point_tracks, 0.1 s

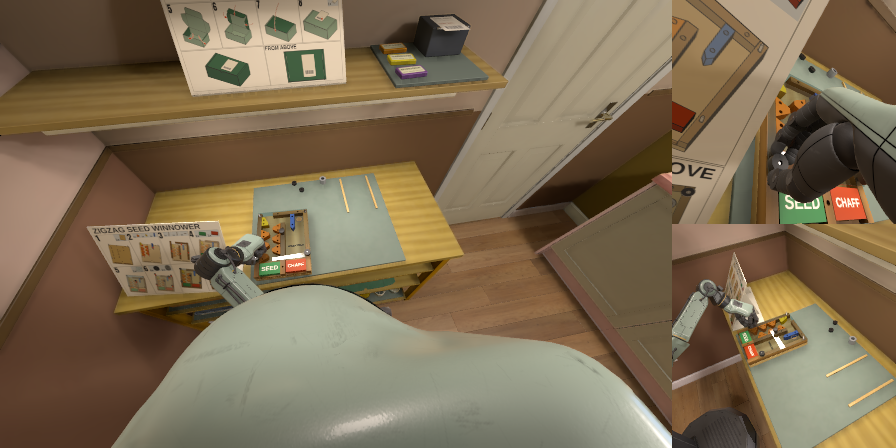R -314 127 868, 2 54 84, 28 -81 52, 17, tips 19 36 149, 31 72 150, 8 71 150, -13 52 68. Base. Head -20 57. Camera 876, 0 -55 -84
0: (242.7, 241.1, 0.767)
1: (251.7, 260.0, 0.858)
2: (256.2, 251.7, 0.877)
3: (0.019, 0.036, 0.149)
4: (0.031, 0.072, 0.150)
5: (0.008, 0.071, 0.150)
6: (-0.013, 0.052, 0.068)
base: (0.000, 0.000, 0.000)
head: (-0.350, 0.990)

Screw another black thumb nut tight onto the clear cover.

0: (243.7, 241.4, 0.766)
1: (252.6, 260.7, 0.857)
2: (256.0, 252.0, 0.877)
3: (0.019, 0.035, 0.149)
4: (0.031, 0.072, 0.149)
5: (0.008, 0.070, 0.149)
